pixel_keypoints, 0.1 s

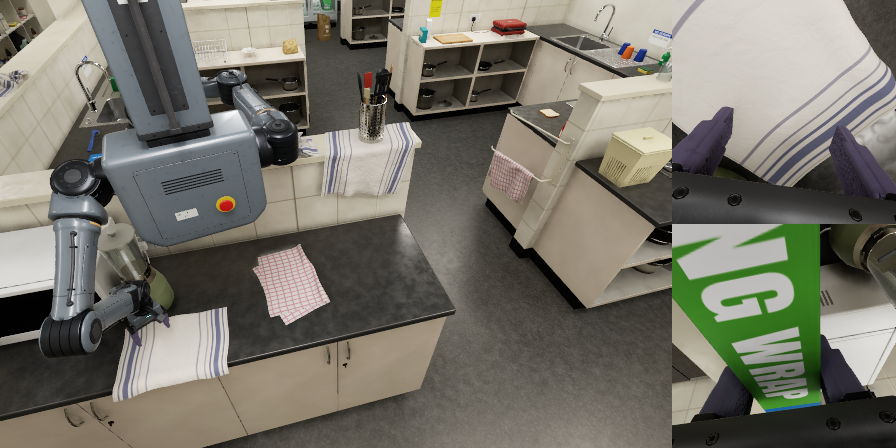R -736 -235 1334, -39 75 54, 25 65 -72, 56. L -646 382 1274, -4 81 59, -63 44 -64, 94. Base. Camera 2139, 0 -73 -68

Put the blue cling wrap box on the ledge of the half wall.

R294360512293395509290409516 L308626500301676500332645500 B500500500
